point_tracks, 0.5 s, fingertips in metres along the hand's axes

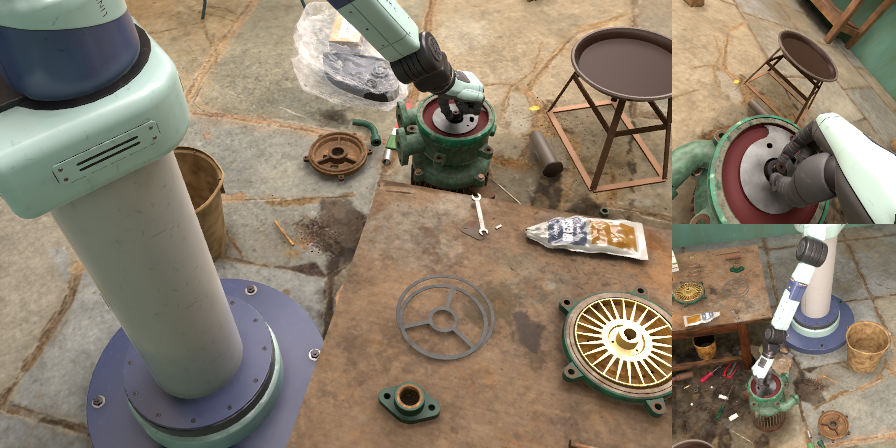R 246 -230 1311, 5 55 83, 91 -37 19, 3, tips 15 35 124, 16 62 126, 6 44 74, -10 40 66, -21 39 59. Camera 1187, -6 -64 -77
0: (461.1, 68.3, 1.211)
1: (449.3, 113.8, 1.309)
2: (458.9, 110.1, 1.313)
3 thumb: (0.015, 0.035, 0.124)
4 index: (0.016, 0.062, 0.126)
5 middle: (0.006, 0.044, 0.074)
6 ring: (-0.010, 0.040, 0.066)
7 little: (-0.021, 0.039, 0.059)

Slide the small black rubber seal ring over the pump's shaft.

0: (458.2, 75.8, 1.220)
1: (446.0, 120.9, 1.317)
2: (456.5, 117.0, 1.322)
3 thumb: (0.015, 0.029, 0.125)
4 index: (0.015, 0.056, 0.125)
6 ring: (-0.010, 0.041, 0.066)
